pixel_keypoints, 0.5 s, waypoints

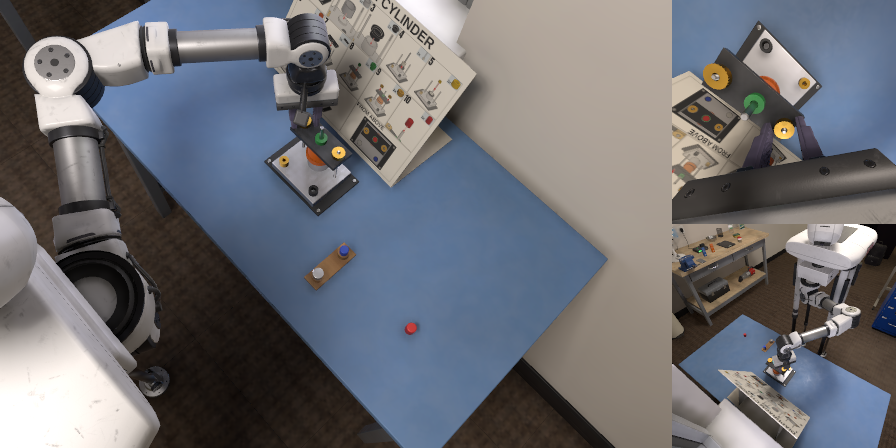R -61 -203 1055, -7 38 92, -99 11 -12, 32. Base. Camera 1021, 8 -38 -92

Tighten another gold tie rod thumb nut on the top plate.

R470286500473341500464347501 B500500500
